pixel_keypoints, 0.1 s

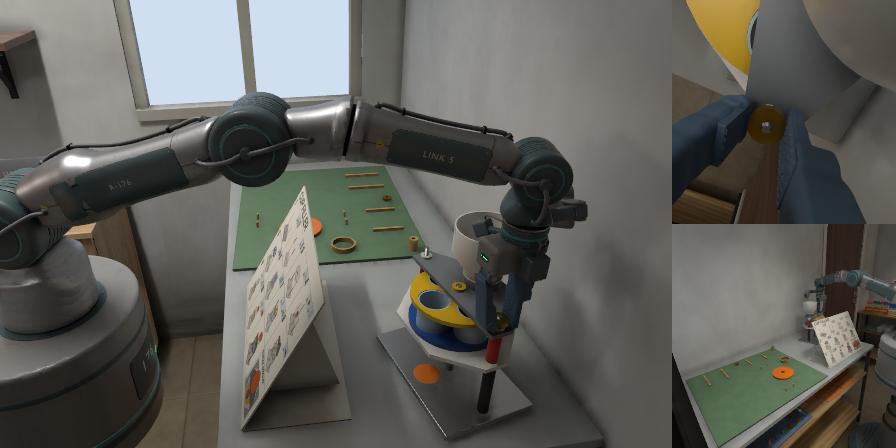R 269 146 785, 1 87 49, 95 -16 26, 27. Base. Camera 733, -1 -87 -49

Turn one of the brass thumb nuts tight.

R682540500664639505675635496 B500500500
